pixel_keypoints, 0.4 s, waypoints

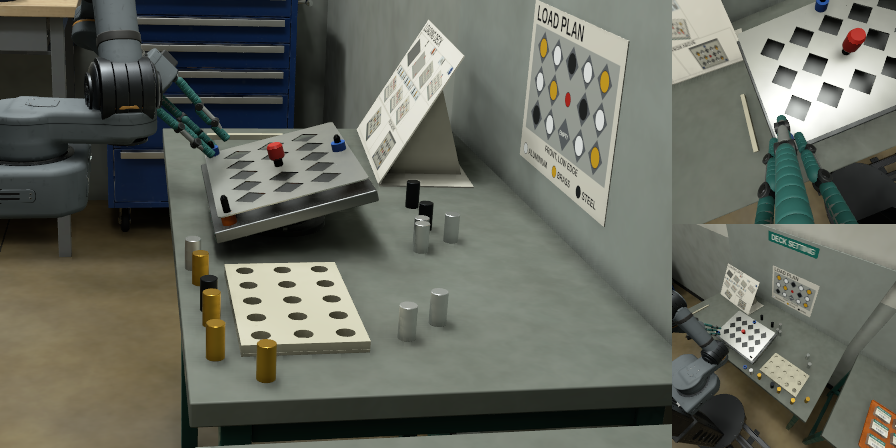R -229 -151 2086, 67 67 31, 39 3 -92, 33. Base. Camera 1483, 5 -94 -33

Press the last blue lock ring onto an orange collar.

R329302498370372501380370496 B500500500
